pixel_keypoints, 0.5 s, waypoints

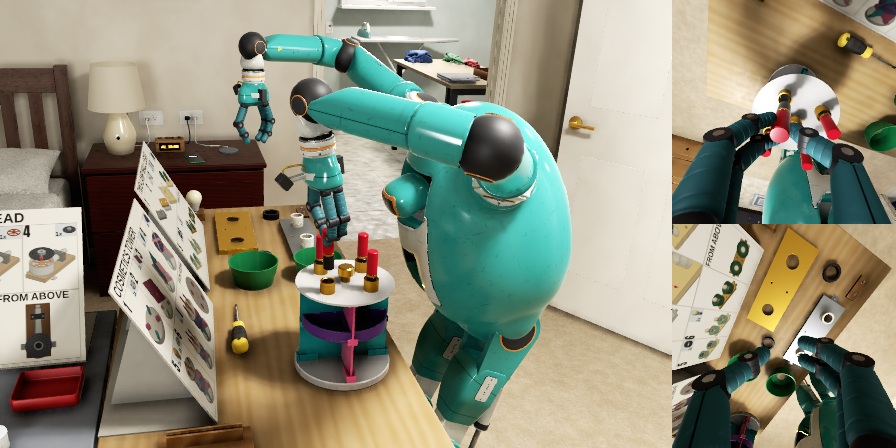R -218 -230 1718, -3 93 36, 70 -24 67, 30, tips 0 -24 145, 12 23 146, -12 23 147. L -14 16 1126, 10 91 40, -50 -30 81, 7, tips 0 12 144, 12 -16 147, -12 -8 145. Base. Camera 1524, 3 -93 -37

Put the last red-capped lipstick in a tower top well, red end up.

R417302500409372499426368502t500499500i500501500m500500500 L484425504489520501494525505t500475485i500525488m500516492 B500500500
